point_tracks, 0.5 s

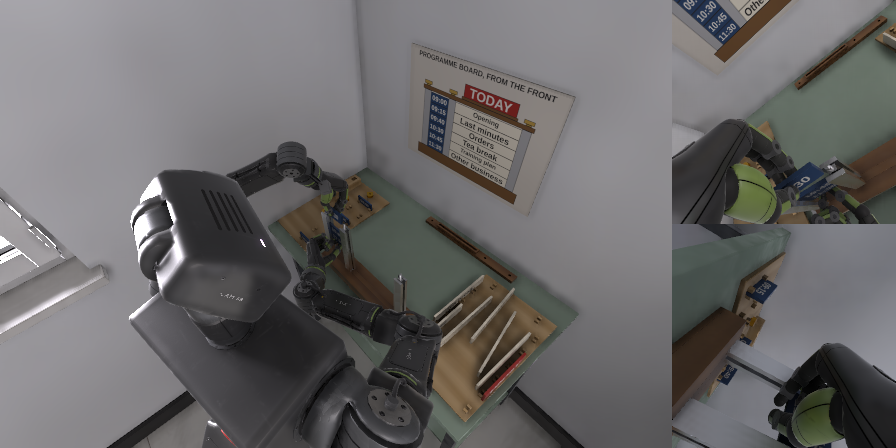R 3 59 1065, 74 -42 52, -67 -49 55, 0, tips 15 37 124, 16 56 126, 6 44 74, -10 40 66, -22 39 60. L -5 -36 966, 1 73 68, -79 42 -44, 2, tips 15 -37 124, 23 -54 125, 6 -53 125, -10 -42 56, -22 -42 51. Base. Camera 939, -12 -67 -73
0: (304.6, 261.9, 1.002)
1: (338.4, 244.6, 1.059)
2: (333.9, 241.0, 1.070)
3: (0.015, 0.037, 0.124)
4: (0.016, 0.056, 0.126)
5: (0.006, 0.044, 0.074)
6: (-0.010, 0.040, 0.066)
7: (-0.022, 0.039, 0.060)
10: (332.6, 173.1, 0.884)
11: (329.9, 211.4, 0.961)
12: (336.3, 208.2, 0.970)
13: (0.015, -0.037, 0.124)
14: (0.023, -0.054, 0.125)
15: (0.006, -0.053, 0.125)
16: (-0.010, -0.042, 0.056)
17: (-0.022, -0.042, 0.051)
base: (0.000, 0.000, 0.000)

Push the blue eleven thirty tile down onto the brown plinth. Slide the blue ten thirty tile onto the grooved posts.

0: (304.5, 261.9, 1.002)
1: (338.5, 244.6, 1.059)
2: (333.8, 241.0, 1.070)
3: (0.015, 0.037, 0.125)
5: (0.007, 0.044, 0.075)
6: (-0.010, 0.039, 0.066)
7: (-0.021, 0.039, 0.060)
10: (338.6, 177.3, 0.890)
11: (332.0, 213.6, 0.970)
12: (337.9, 211.0, 0.979)
13: (0.016, -0.047, 0.120)
14: (0.022, -0.049, 0.124)
15: (0.006, -0.048, 0.122)
16: (-0.010, -0.042, 0.057)
17: (-0.021, -0.041, 0.052)
